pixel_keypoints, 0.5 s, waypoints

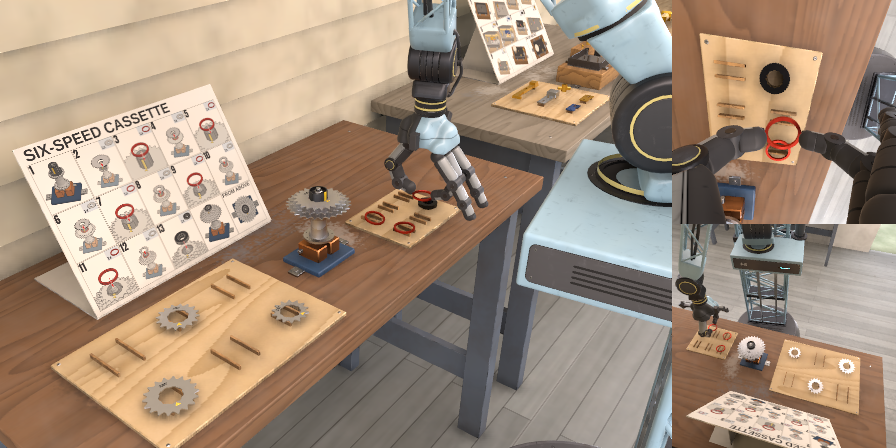R 176 -59 1382, 0 87 49, 84 27 -48, 35, tips 0 -31 158, 30 113 166, 0 27 160, -30 113 166. Camera 693, 0 -87 -50

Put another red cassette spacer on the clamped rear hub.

R598307472583394465603396478t500502499i500500500m500497499r500500500
